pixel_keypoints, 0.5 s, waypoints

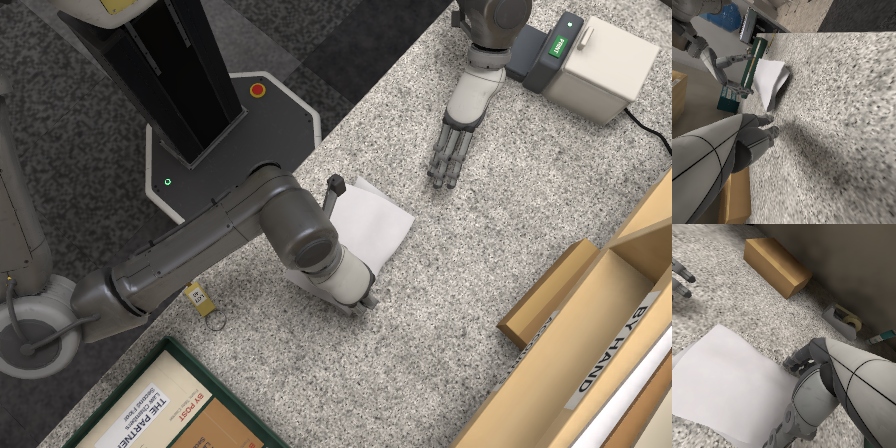R -1 73 888, -24 4 97, 76 63 16, 104, tips 9 -10 133, 25 111 135, 6 113 135, -11 113 131. L 246 -152 974, 41 46 79, 63 -77 12, 38, tips 31 -105 101, 28 -152 108, 5 -165 110, -19 -157 105. Camera 953, -1 -23 -97

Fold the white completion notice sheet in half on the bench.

R519575524470535521527604520t500500500i500501500m500500500r500499500 L621305500648350500627391500t500500500i501497496m500500500r500500500
